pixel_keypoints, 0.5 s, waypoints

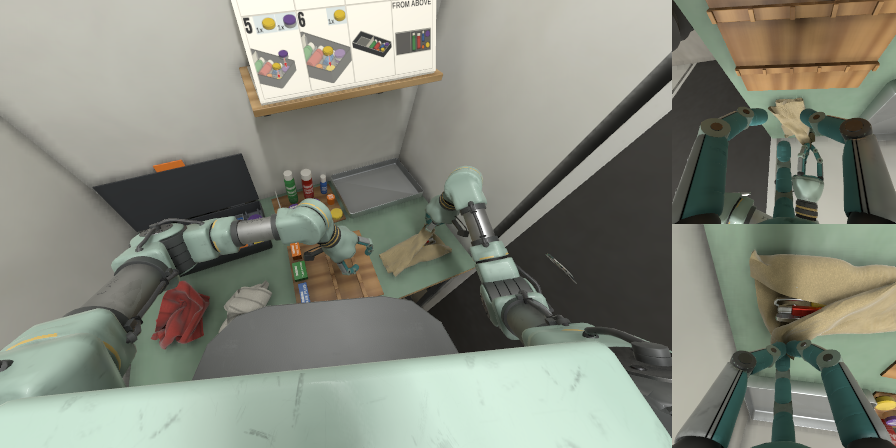R 322 1 792, 3 42 91, -100 -7 6, 0, tips 0 -5 148, 8 6 148, -7 2 148. L 61 91 663, 49 41 77, -61 -47 64, 43, tips 0 30 147, 26 -15 147, -26 -15 147. Base. Head -5 55. Camera 1532, 0 -57 -82

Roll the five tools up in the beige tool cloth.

R628510458618519473603517477t500525484i472483477m531484475 L500524500514538496527555505t500500500i500500500m500500500 B500500500
